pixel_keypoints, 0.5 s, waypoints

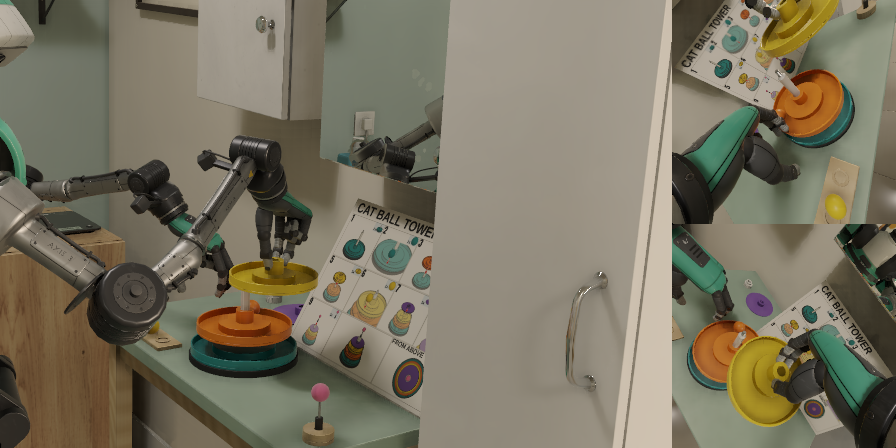R -102 59 1787, -6 97 23, 45 -18 88, 24, tips 15 26 124, 24 65 125, 6 64 125, -10 43 56, -22 42 51. L -249 116 1963, -4 97 24, -99 -8 14, 56, tips 15 -11 125, 23 -82 126, 6 -82 126, -10 -41 64, -22 -40 56. Base. Camera 696, 5 -97 -24

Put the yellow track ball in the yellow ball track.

R414423543406527547415521539t502517496i499491498m500493498r500500500l500500500 L317524508297613508336619507t500500500i500500500m500500500r500500502l500500503 B500500500
